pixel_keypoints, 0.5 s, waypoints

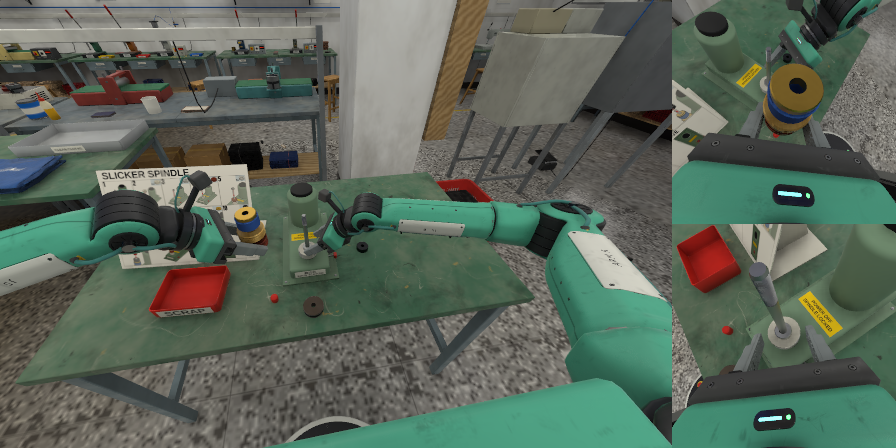R -65 53 672, -66 38 65, 29 -66 69, 63. L -173 37 497, 59 19 78, 59 55 -58, 53. Base. Head -9 43. Camera 609, 0 -73 -68

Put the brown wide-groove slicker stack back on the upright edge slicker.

R519484516494536517497503514 L379492554438521552426498537 B500500500
